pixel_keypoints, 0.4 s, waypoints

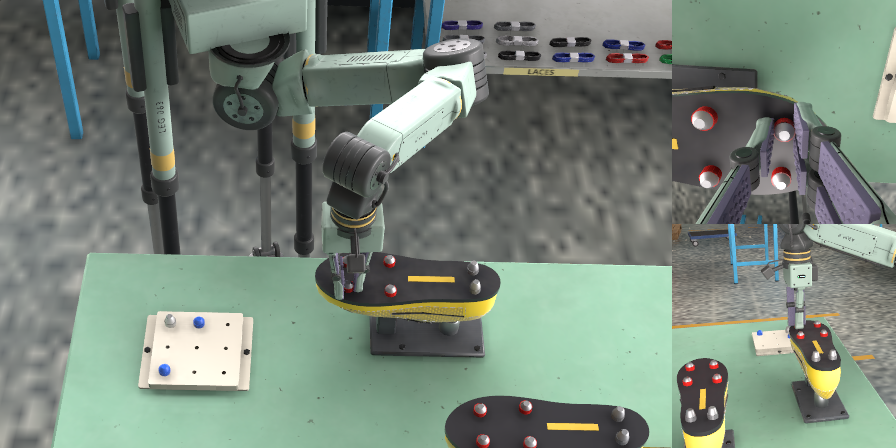R 19 83 1653, -3 66 75, -100 2 -6, 15. Base. Camera 1460, 4 -65 -76

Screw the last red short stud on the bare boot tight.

R516502500518590496505574505 B500500500
